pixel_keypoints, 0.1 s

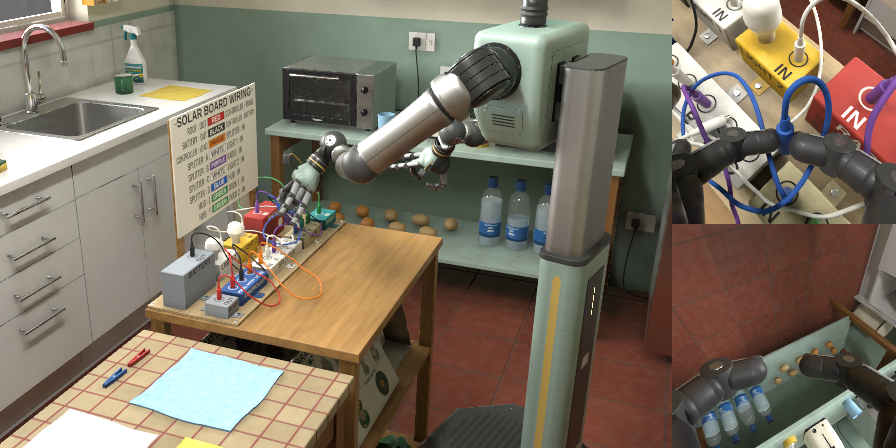R 262 -124 2477, -28 58 77, -82 -56 12, 20, tips 0 -20 129, 23 101 130, 0 18 131, -23 103 129. L -156 -44 2288, -64 77 0, -35 -29 89, 5, tips 0 13 128, 23 -77 145, 0 -10 132, -23 -78 146. Base. Camera 947, 1 -93 -37

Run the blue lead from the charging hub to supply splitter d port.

R599400500t500500499i500502499m500500500r500501501 L472434503443480495446483499t500488493i500500500m500522484r500500500 B500500500
